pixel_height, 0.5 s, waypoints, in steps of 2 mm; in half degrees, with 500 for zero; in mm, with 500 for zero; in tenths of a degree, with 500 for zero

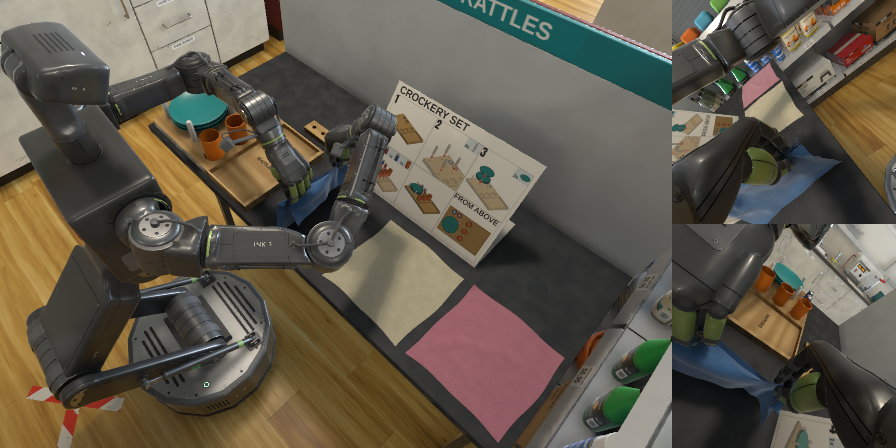R 5 821 763, -1 100 -1, -68 0 73, 0, tips 15 41 124, 21 54 126, 4 52 124, -13 48 122, -28 49 109. L -116 820 656, 0 100 0, -69 0 73, 0, tips 16 -44 124, 21 -63 125, 4 -54 126, -13 -53 122, -28 -55 109. Base. Camera 1753, 0 82 57, 100 0 0

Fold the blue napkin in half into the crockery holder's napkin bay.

R336154479500500500501t501508497i500493497m500499500r500501500l500500500 L286186480500500500501t500492497i500503499m500505498r500500500l500500500 B500500500
